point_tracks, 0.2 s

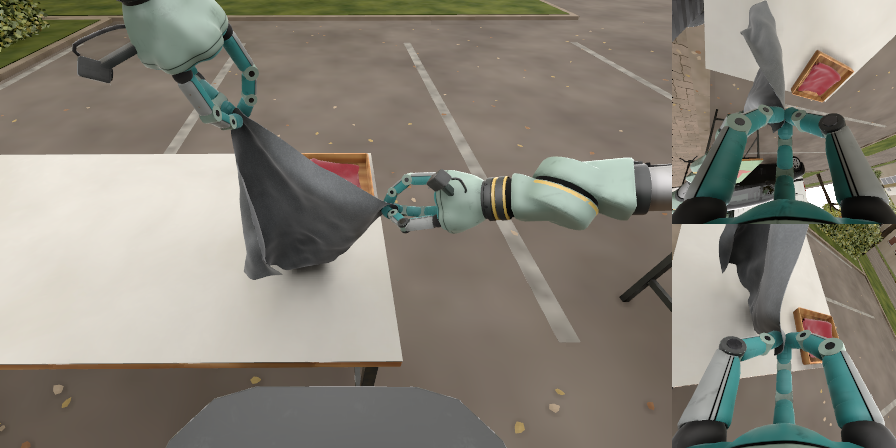R 93 -29 532, -78 3 62, 42 -72 56, 1, tips 0 -10 145, 6 4 144, -6 4 144. L -128 -142 403, 24 44 86, -82 -38 42, 0, tips 0 8 145, 7 -3 145, -8 -3 145. Base. Head 0 45. Camera 1396, 0 -70 -71
0: (463.8, 200.4, 0.457)
1: (388.3, 210.2, 0.527)
2: (392.2, 201.8, 0.538)
3: (0.000, -0.010, 0.145)
4: (0.006, 0.004, 0.144)
5: (-0.006, 0.004, 0.144)
10: (169.9, 17.9, 0.300)
11: (229.4, 110.3, 0.408)
12: (240.2, 114.0, 0.399)
13: (0.000, 0.008, 0.145)
14: (0.007, -0.003, 0.145)
15: (-0.008, -0.003, 0.145)
base: (0.000, 0.000, 0.000)
head: (0.002, 0.784)

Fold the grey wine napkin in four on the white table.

0: (475.9, 187.6, 0.430)
1: (397.7, 204.0, 0.506)
2: (401.2, 195.1, 0.517)
3: (0.000, -0.003, 0.141)
4: (-0.002, -0.001, 0.139)
5: (0.001, -0.001, 0.139)
10: (158.5, 24.0, 0.296)
11: (224.9, 115.8, 0.403)
12: (235.4, 119.1, 0.393)
13: (0.000, 0.001, 0.141)
14: (-0.004, 0.002, 0.139)
15: (0.004, 0.002, 0.138)
head: (0.003, 0.784)
